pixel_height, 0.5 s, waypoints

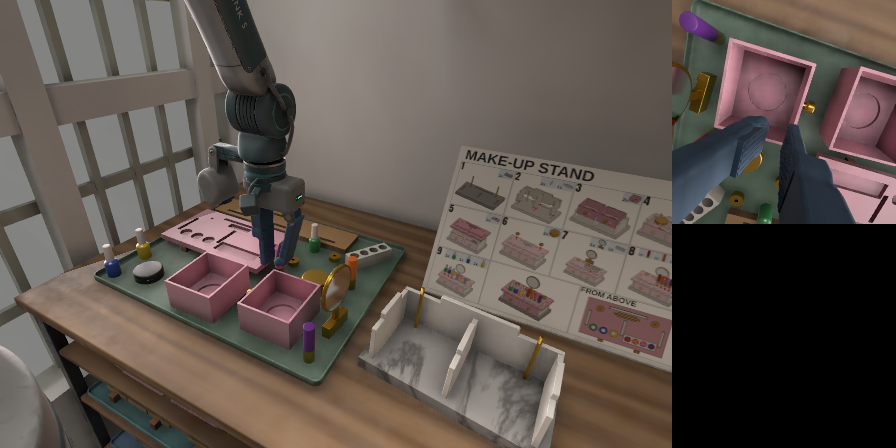R -100 368 534, 1 100 -2, -90 1 44, 17. Base. Camera 483, 2 49 87, 100 -4 0

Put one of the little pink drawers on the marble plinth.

R263264088502499500500 B500500500
